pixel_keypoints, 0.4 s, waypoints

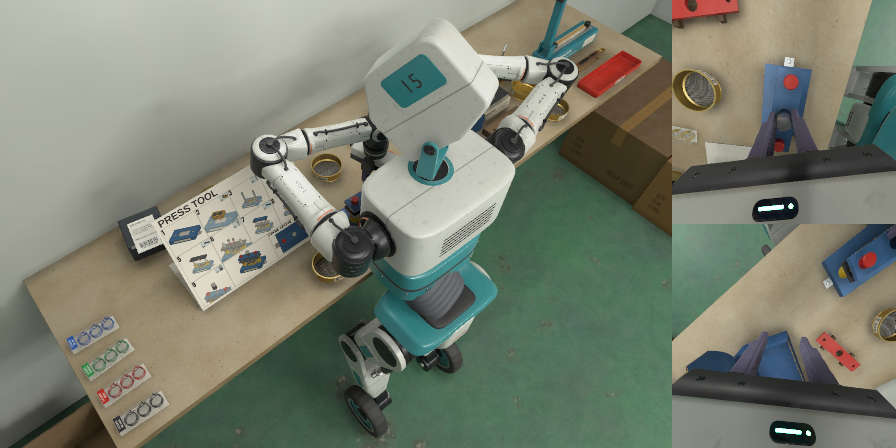R 303 -284 1664, 0 58 82, -100 -8 5, 60. L 105 -102 1601, 0 57 82, 82 47 -32, 27. Base. Camera 2172, 0 -58 -82

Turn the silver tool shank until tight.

R603317500 L537407500537450502532444498 B500500500
